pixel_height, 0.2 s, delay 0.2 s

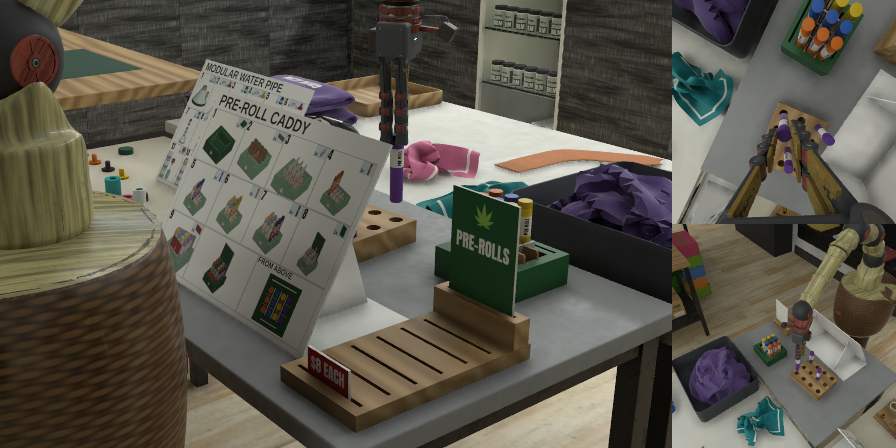R 100 401 1535, 0 100 0, -35 0 -94, 20. Base. Camera 598, 0 35 94, 100 0 0

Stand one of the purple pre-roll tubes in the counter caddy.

R397126201500500500494 B500500500
